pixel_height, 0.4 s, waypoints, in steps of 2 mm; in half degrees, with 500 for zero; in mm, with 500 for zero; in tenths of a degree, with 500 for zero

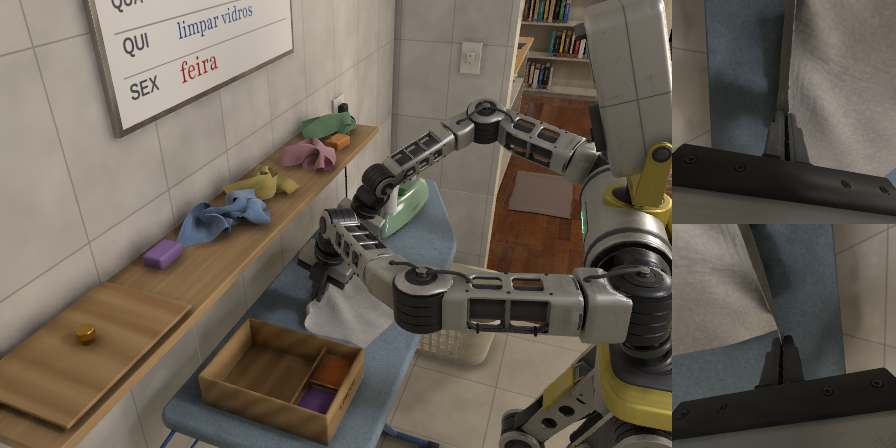R 0 726 1129, -41 91 5, -84 -40 36, 2. L -53 732 965, -23 95 19, 85 29 -43, 2. Base. Camera 1653, -1 50 87, 100 2 0

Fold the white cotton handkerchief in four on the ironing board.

R333255453500500501501 L313296453500500498502
